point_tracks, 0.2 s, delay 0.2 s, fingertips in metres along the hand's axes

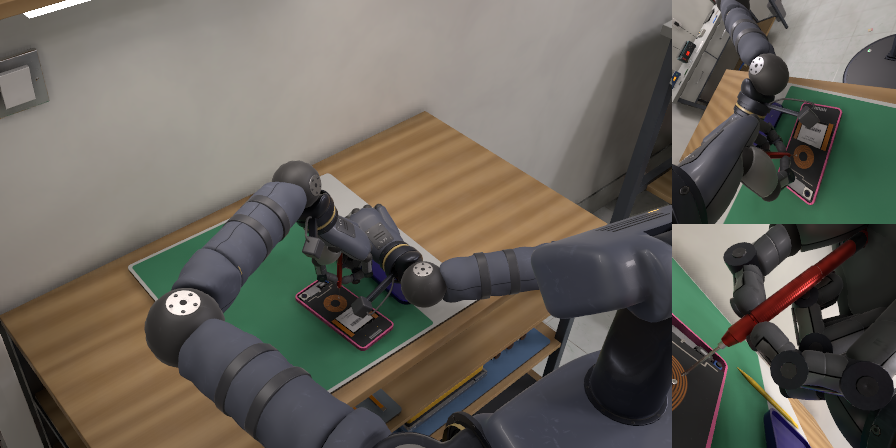R 22 14 1441, -27 -1 96, -50 -85 -15, 0, tips 35 65 102, 21 42 64, 5 40 64, -10 38 59, -22 38 55. L 4 97 1323, -21 70 68, -97 -6 -24, 0, tips 18 -36 107, 18 -57 108, 6 -45 63, -11 -43 56, -22 -42 51. Base. Camera 1796, 2 -75 -66
0: (368.0, 231.8, 1.325)
1: (350.1, 235.4, 1.442)
2: (344.6, 225.9, 1.439)
3 thumb: (0.035, 0.065, 0.102)
4 index: (0.021, 0.042, 0.064)
5 middle: (0.005, 0.040, 0.064)
6 ring: (-0.010, 0.038, 0.059)
7 little: (-0.022, 0.038, 0.055)
10: (353.8, 230.9, 1.242)
11: (331.3, 281.3, 1.321)
12: (343.0, 281.8, 1.326)
13 thumb: (0.018, -0.036, 0.107)
14 index: (0.018, -0.057, 0.108)
15 middle: (0.006, -0.045, 0.063)
16 ring: (-0.011, -0.043, 0.056)
17 little: (-0.022, -0.042, 0.051)
base: (0.000, 0.000, 0.000)

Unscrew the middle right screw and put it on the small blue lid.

0: (368.1, 231.9, 1.325)
1: (350.2, 235.4, 1.442)
2: (344.6, 225.9, 1.439)
3 thumb: (0.034, 0.065, 0.102)
4 index: (0.021, 0.042, 0.065)
7 little: (-0.022, 0.037, 0.055)
10: (353.9, 232.7, 1.242)
11: (331.5, 281.4, 1.323)
12: (343.3, 282.9, 1.326)
13 thumb: (0.018, -0.042, 0.104)
14 index: (0.019, -0.053, 0.106)
16 ring: (-0.011, -0.043, 0.055)
17 little: (-0.021, -0.042, 0.051)
